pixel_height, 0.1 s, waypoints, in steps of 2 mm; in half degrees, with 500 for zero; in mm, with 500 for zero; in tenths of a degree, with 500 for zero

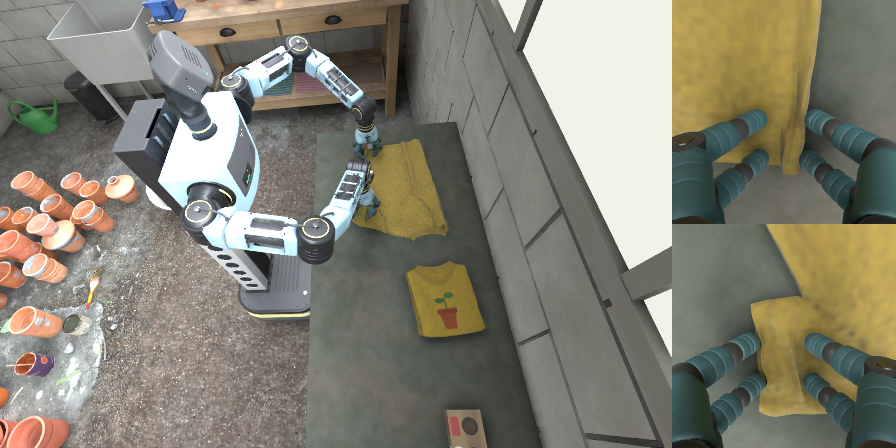R -10 991 626, 3 100 -1, 91 -3 -41, 33, tips 19 -26 130, 19 23 130, -19 24 130, -19 -24 129. L 19 990 898, 3 100 0, -99 3 -11, 27, tips 19 23 129, 19 -21 129, -19 -20 129, -19 20 129. Base. Camera 1805, -10 86 50, 99 11 0

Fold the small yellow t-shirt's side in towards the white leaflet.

R363210407500500500467t500521494i500471489m500471489r500529489 L368151408500500500473t500485496i500520493m500520493r500480493 B500500500
